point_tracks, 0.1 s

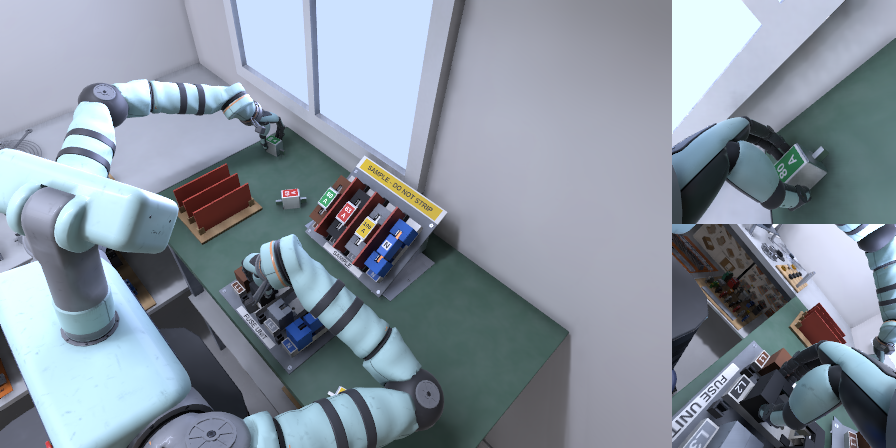R -151 125 860, 2 64 77, -66 -57 49, 33, tips 14 16 105, 18 61 105, 3 62 105. L -181 -237 1218, 1 66 75, -58 61 -53, 43, tips 12 -11 104, 18 -67 105, 3 -67 105. Base. Camera 803, 0 -66 -76
0: (250.0, 249.5, 0.768)
1: (267.6, 293.3, 0.847)
2: (252.8, 276.6, 0.873)
3: (0.014, 0.016, 0.105)
4: (0.018, 0.061, 0.105)
5: (0.003, 0.062, 0.105)
10: (266.5, 103.6, 1.128)
11: (264.4, 145.7, 1.201)
12: (279.1, 134.4, 1.235)
13: (0.012, -0.011, 0.104)
14: (0.018, -0.067, 0.105)
15: (0.003, -0.067, 0.105)
base: (0.000, 0.000, 0.000)

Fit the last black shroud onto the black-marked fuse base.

0: (250.8, 251.9, 0.773)
1: (265.8, 292.6, 0.856)
2: (255.2, 280.6, 0.875)
3: (0.014, 0.030, 0.101)
4: (0.017, 0.053, 0.104)
5: (0.003, 0.057, 0.104)
10: (266.5, 103.5, 1.128)
11: (264.3, 145.7, 1.202)
12: (279.0, 134.4, 1.235)
